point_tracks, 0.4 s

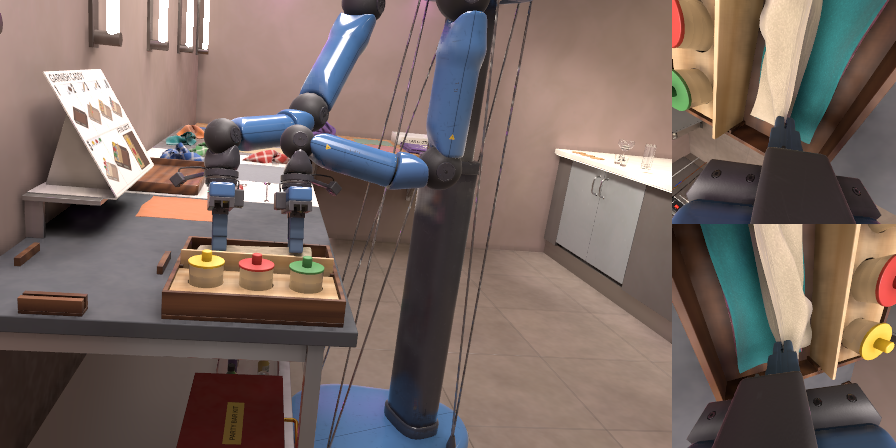R -237 43 1180, -2 100 -7, 26 -6 -96, 2. L -85 49 1221, -2 100 -7, -26 6 96, 2. Base. Camera 1286, 10 -96 -26
0: (220.0, 185.3, 1.188)
1: (217.7, 244.1, 1.191)
2: (218.4, 243.8, 1.169)
10: (295.7, 189.6, 1.229)
11: (293.3, 246.5, 1.232)
12: (295.3, 246.2, 1.210)
base: (0.000, 0.000, 0.000)

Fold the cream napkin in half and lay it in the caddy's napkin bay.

0: (220.9, 189.8, 1.212)
1: (218.3, 247.4, 1.216)
2: (218.6, 247.3, 1.194)
10: (296.1, 194.1, 1.246)
11: (293.0, 250.1, 1.251)
12: (294.7, 250.1, 1.229)
